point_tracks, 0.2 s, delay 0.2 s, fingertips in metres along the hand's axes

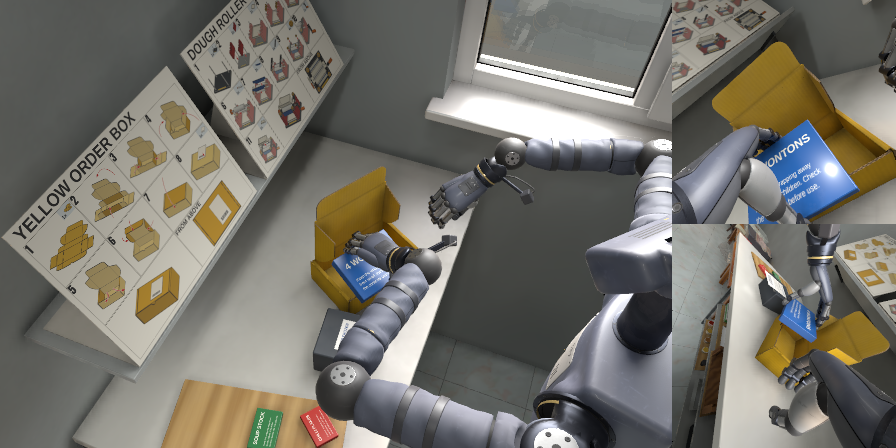R 273 -11 1574, -23 51 83, -82 35 -44, 32, tips 15 23 124, 21 70 125, 4 70 126, -13 71 122, -27 73 109. L 86 87 1457, -16 46 87, 59 75 -28, 96, tips 15 17 120, 21 -109 123, 4 -108 124, -12 -107 121, -28 -102 104. Base. Camera 1286, 0 -65 -76
0: (466.9, 191.4, 1.474)
1: (455.3, 214.9, 1.585)
2: (439.3, 222.4, 1.562)
3 thumb: (0.015, 0.023, 0.124)
4 index: (0.021, 0.070, 0.125)
5 middle: (0.004, 0.070, 0.126)
6 ring: (-0.013, 0.071, 0.122)
7 little: (-0.027, 0.073, 0.109)
10: (385.5, 238.3, 1.352)
11: (389.1, 281.7, 1.440)
12: (357.6, 242.1, 1.473)
13 thumb: (0.015, 0.017, 0.120)
14 index: (0.021, -0.109, 0.123)
15 middle: (0.004, -0.108, 0.124)
16 ring: (-0.012, -0.107, 0.121)
17 little: (-0.028, -0.102, 0.104)
base: (0.000, 0.000, 0.000)

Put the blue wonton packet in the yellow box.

0: (466.8, 191.4, 1.474)
1: (455.3, 214.9, 1.585)
2: (439.2, 222.5, 1.562)
3 thumb: (0.015, 0.024, 0.124)
4 index: (0.021, 0.071, 0.126)
5 middle: (0.004, 0.070, 0.125)
10: (385.0, 229.6, 1.396)
11: (382.5, 267.3, 1.496)
12: (354.3, 226.6, 1.513)
13 thumb: (0.013, 0.011, 0.122)
14 index: (0.021, -0.101, 0.125)
15 middle: (0.005, -0.103, 0.125)
16 ring: (-0.012, -0.100, 0.123)
